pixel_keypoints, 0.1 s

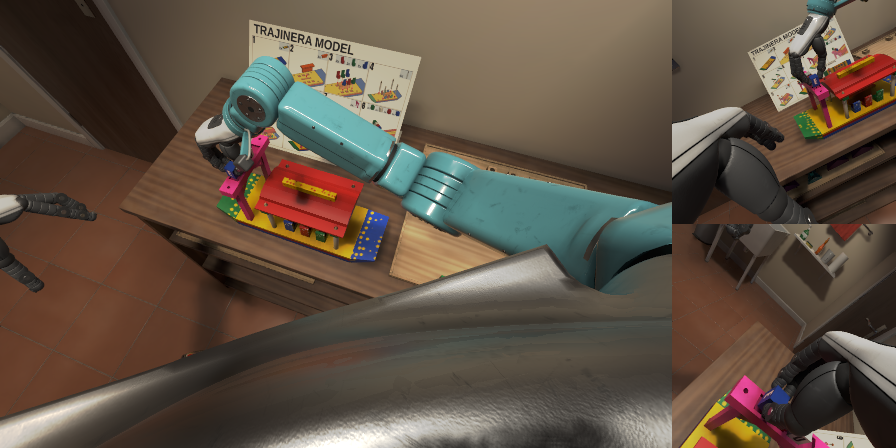R -205 -111 581, -3 44 90, -93 -33 13, 15, tips 17 31 124, 21 62 125, 4 61 125. L -415 36 450, 29 50 82, -27 86 -43, 96, tips 15 12 123, 21 -106 124, 4 -106 125. Base. Head -17 63. Camera 680, 0 -45 -89

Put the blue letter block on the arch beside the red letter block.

R374344501400416502391412498t501511497i500492498m500495498 L131467500199588500251485500 B500500500 E501499
